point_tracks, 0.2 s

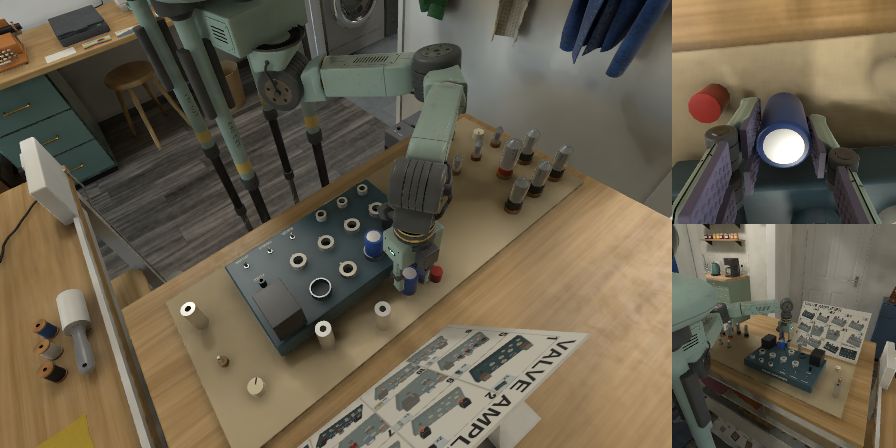R 139 100 673, 11 62 78, -85 47 -25, 33. Base. Camera 655, -12 -62 -77
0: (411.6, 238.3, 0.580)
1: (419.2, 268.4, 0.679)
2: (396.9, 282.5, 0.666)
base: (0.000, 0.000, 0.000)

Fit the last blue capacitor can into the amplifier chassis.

0: (411.0, 230.9, 0.564)
1: (416.8, 264.2, 0.662)
2: (398.2, 275.7, 0.652)
